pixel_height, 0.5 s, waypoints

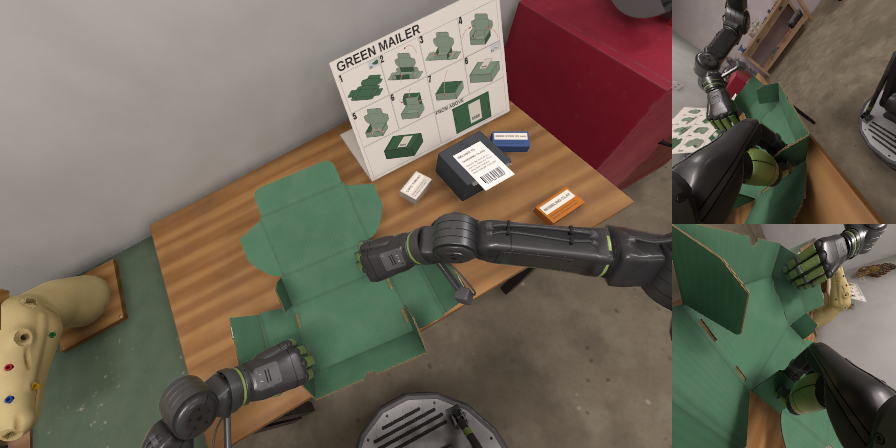R -28 672 255, -23 85 48, -90 0 -43, 0, tips 15 41 123, 18 53 125, 4 52 125, -13 53 122, -28 49 109. L -184 680 41, 5 98 18, -94 10 -32, 0, tips 17 -41 125, 22 -54 125, 5 -51 125, -12 -47 121, -28 -50 109. Base. Camera 729, -15 88 46, 99 17 0

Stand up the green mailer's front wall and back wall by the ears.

R377267051521500511500t505531484i502481491m501490494r501493497l500500500 L299362039468503473500t500465481i497519491m499509496r501504498l500500500 B500500500
